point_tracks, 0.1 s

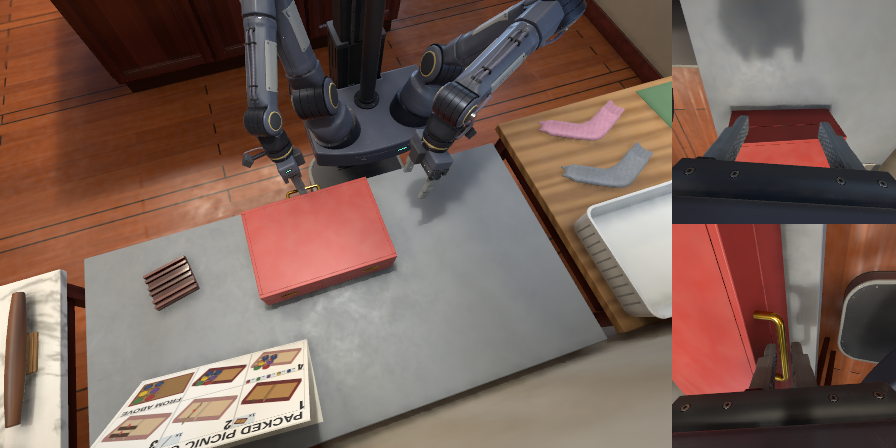R -98 -102 951, 32 62 72, -27 -66 70, 17. L 202 -109 856, -17 58 80, 29 80 -52, 80. Base. Camera 1730, -2 -38 -93
0: (281.6, 154.0, 0.866)
1: (301.6, 190.6, 0.939)
2: (299.0, 182.9, 0.964)
10: (433.5, 143.3, 0.760)
11: (423.1, 194.7, 0.830)
12: (406.7, 165.6, 0.882)
base: (0.000, 0.000, 0.000)

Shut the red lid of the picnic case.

0: (279.0, 149.6, 0.855)
1: (299.4, 186.9, 0.928)
2: (296.8, 179.2, 0.954)
10: (433.6, 143.3, 0.760)
11: (423.3, 194.7, 0.830)
12: (406.8, 165.7, 0.882)
